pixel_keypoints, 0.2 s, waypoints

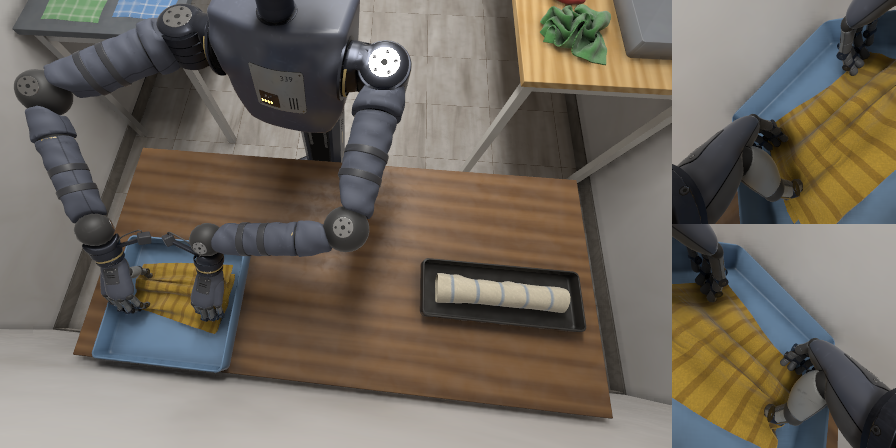R -516 181 858, 4 37 93, 7 93 -37, 63, tips 16 5 124, 21 83 126, 4 83 125, -13 83 121, -28 85 109. L -324 196 848, 2 37 93, 27 -90 35, 61, tips 16 -7 124, 21 -83 126, 4 -83 125, -13 -83 122, -27 -86 109. Base. Camera 877, -3 -32 -95

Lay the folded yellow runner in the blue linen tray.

R281583505314571507308622503t497494500i500504500m500504500r500504500l501502500 L361595503386583505373632501t498507500i500496500m500496500r500496500l500496500 B500500500
